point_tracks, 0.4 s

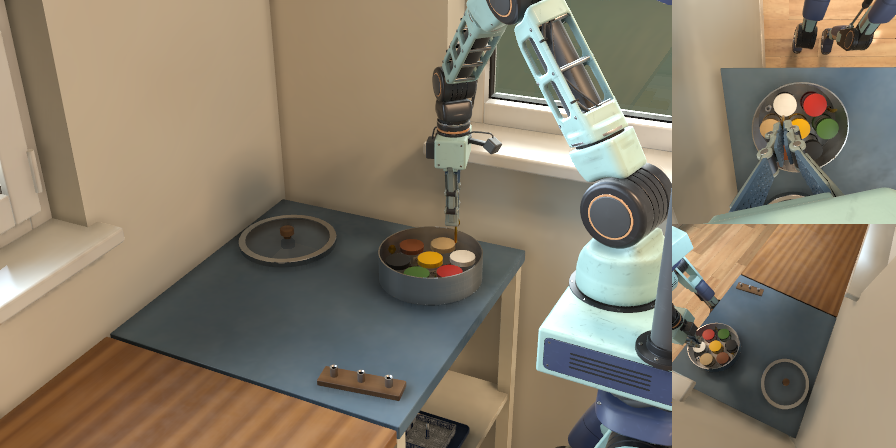R 234 -17 1821, 5 88 47, -24 46 -85, 3. Base. Camera 990, -5 -88 -47
0: (452.1, 160.0, 1.765)
1: (452.1, 212.0, 1.831)
2: (450.6, 217.1, 1.811)
base: (0.000, 0.000, 0.000)

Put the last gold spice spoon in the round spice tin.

0: (461.2, 165.0, 1.801)
1: (460.1, 216.1, 1.866)
2: (460.3, 220.6, 1.849)
